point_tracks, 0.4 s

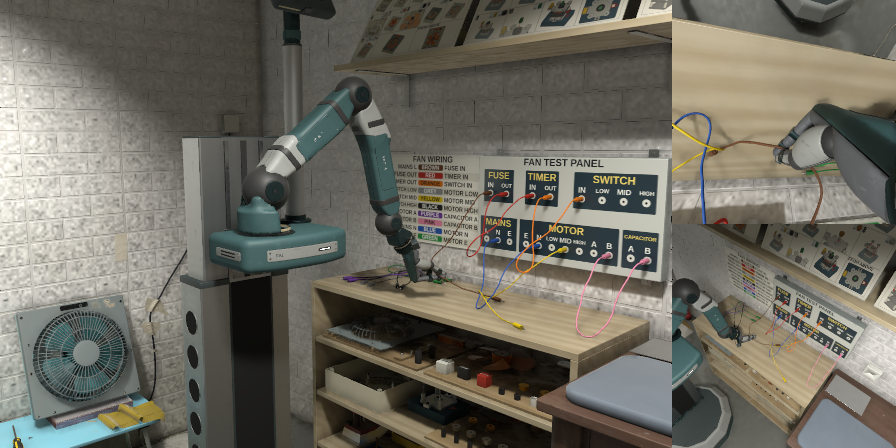R 306 149 1743, 94 24 24, -32 86 39, 0, tips 10 44 124, 18 48 125, 6 45 63. Base. Camera 457, -1 -99 -14
0: (402.8, 265.4, 1.715)
1: (442.2, 271.7, 1.740)
2: (439.6, 277.5, 1.747)
3: (0.010, 0.044, 0.124)
4: (0.018, 0.048, 0.125)
5: (0.006, 0.045, 0.063)
base: (0.000, 0.000, 0.000)

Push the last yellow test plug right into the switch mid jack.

0: (401.3, 264.1, 1.712)
1: (440.6, 271.8, 1.736)
2: (437.7, 277.6, 1.744)
3: (0.018, 0.072, 0.110)
4: (0.022, 0.021, 0.109)
5: (0.006, 0.044, 0.063)
